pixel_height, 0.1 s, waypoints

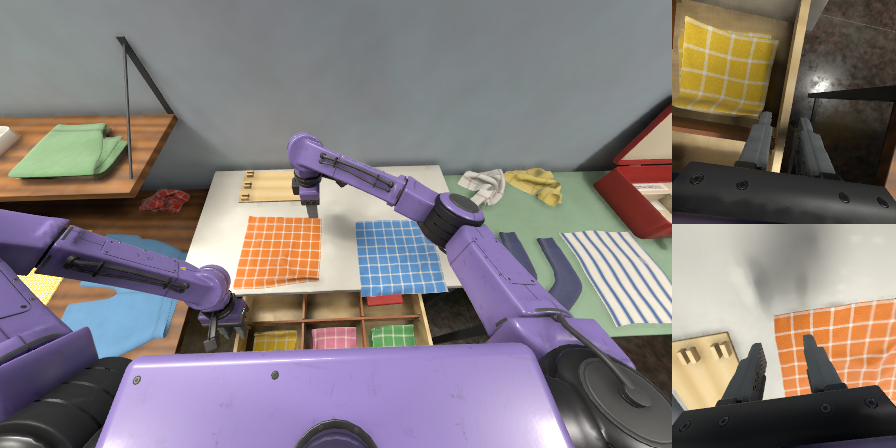R -69 548 399, 0 100 0, 4 0 -100, 44. L -270 670 72, 1 95 -32, -100 0 -4, 30. Base. Camera 749, 0 85 53, 100 0 0

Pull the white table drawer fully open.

R312206201 L237335061507500500500 B501500500
